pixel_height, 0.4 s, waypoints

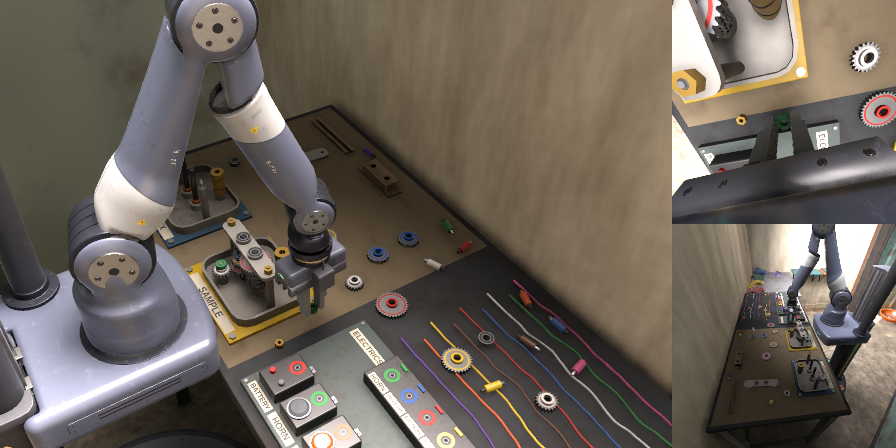R -31 879 778, 1 100 1, 80 -1 60, 19. Base. Camera 939, 1 67 75, 100 -1 0

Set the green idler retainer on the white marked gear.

R292257138499494500481 B500500500
